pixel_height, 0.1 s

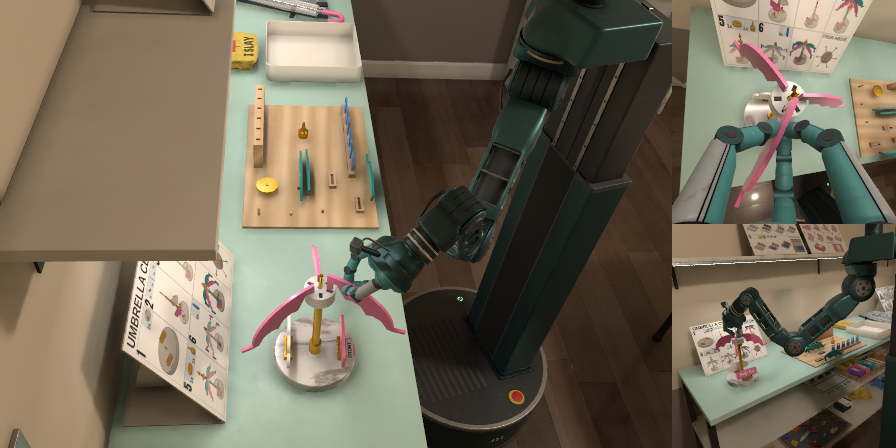R 95 910 723, -56 80 21, 41 5 91, 2, tips 0 -13 152, 6 3 151, -7 4 151. Base. Camera 1183, 5 72 69, 100 -7 0

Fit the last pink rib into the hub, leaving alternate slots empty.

R351285267500499500499t501521487i490485490m507485492 B500500500
